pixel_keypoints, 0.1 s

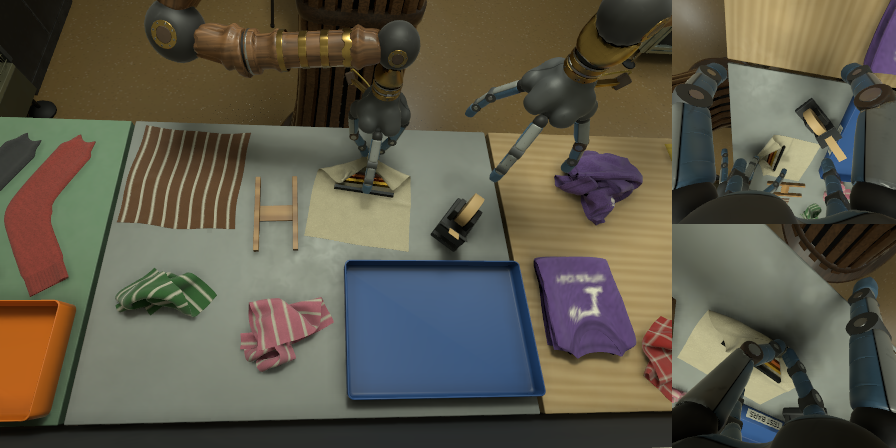R 86 -183 894, -9 50 86, 99 15 2, 0, tips 0 -11 181, 124 0 174, 0 8 181, -115 0 177. L 379 -179 739, -7 37 93, 82 55 -16, 195, tips 0 110 179, 110 0 179, 0 -110 179, -110 0 179. Base. Camera 800, 7 -37 -93

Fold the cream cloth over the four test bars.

R543333513529387511537389511t500516491i505500496m499477486r500500500 L718309500t500500500i500500500m500500500r500500499 B500500500
